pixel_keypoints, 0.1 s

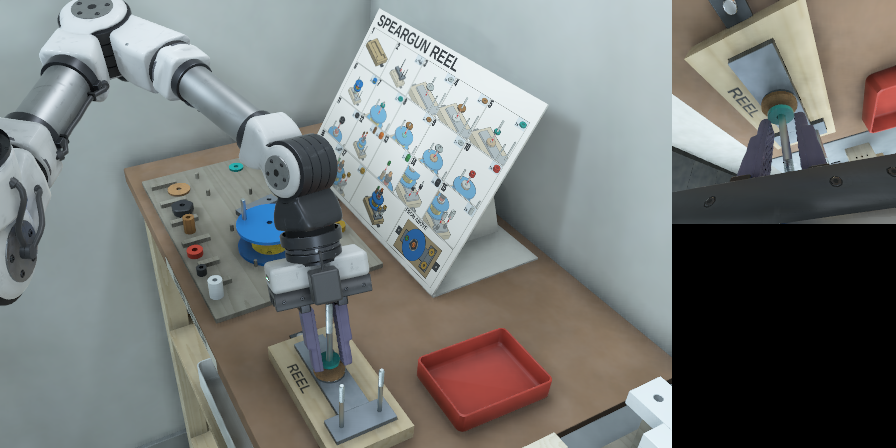R -6 153 792, 15 97 19, 96 -19 22, 24. Base. Camera 1503, 0 -81 -58

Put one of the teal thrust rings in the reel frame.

R479556505470712503517695508 B500500500
